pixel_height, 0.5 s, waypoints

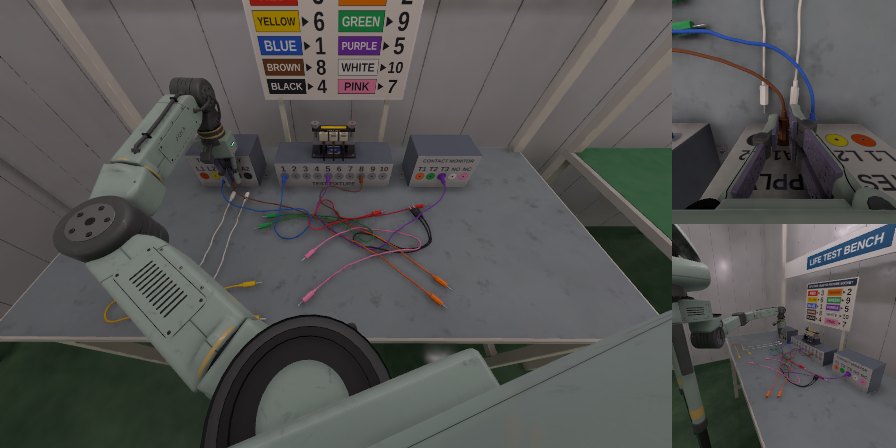R -323 466 550, 1 100 1, -100 1 1, 11. Base. Head -18 52. Camera 527, 0 79 62, 100 0 0

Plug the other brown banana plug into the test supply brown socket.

R233177060501500501489 B500500500
